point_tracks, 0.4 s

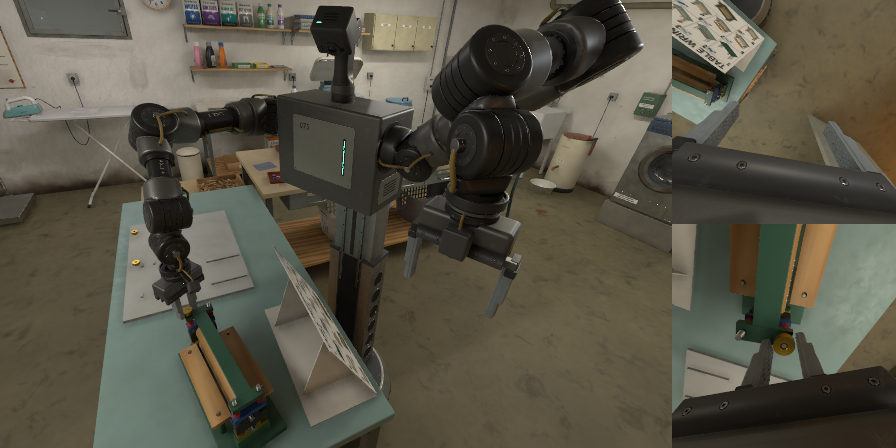R -393 226 863, -5 85 52, -47 44 -76, 31. L 161 90 468, -5 85 52, 79 35 -51, 110. Base. Camera 1668, 5 -85 -52
0: (176.3, 273.5, 0.800)
1: (193.5, 302.6, 0.882)
2: (177.7, 315.0, 0.843)
10: (469.8, 212.7, 0.405)
11: (495.0, 307.6, 0.435)
12: (407.0, 266.6, 0.501)
base: (0.000, 0.000, 0.000)

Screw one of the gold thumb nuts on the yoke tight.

0: (176.5, 273.4, 0.800)
1: (187.9, 304.7, 0.875)
2: (183.8, 312.4, 0.851)
10: (469.9, 212.6, 0.405)
11: (495.0, 307.6, 0.435)
12: (407.0, 266.6, 0.501)
